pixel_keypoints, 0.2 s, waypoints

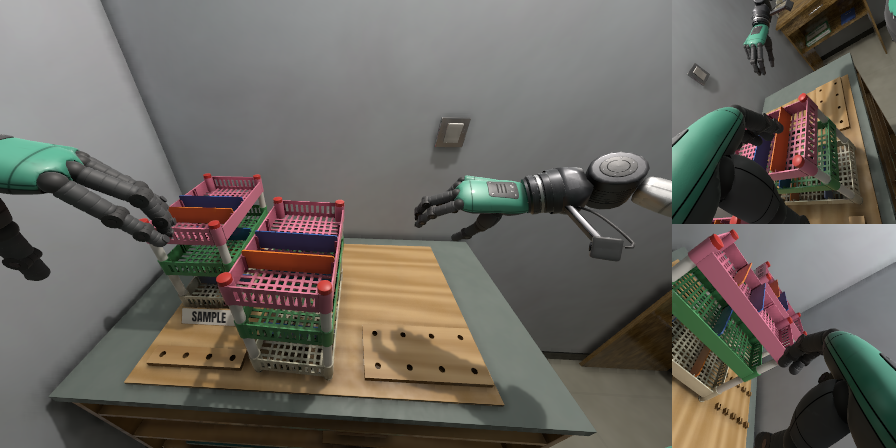R 200 7 432, -35 47 81, -91 -39 -16, 70, tips 15 4 124, 23 89 125, 6 89 125, -10 41 66, -21 39 59. L -246 28 232, 16 77 62, -94 31 -14, 96, tips 15 12 123, 21 -106 124, 4 -106 126, -12 -106 122, -28 -104 102. Base. Camera 1443, 0 -83 -56

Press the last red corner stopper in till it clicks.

done
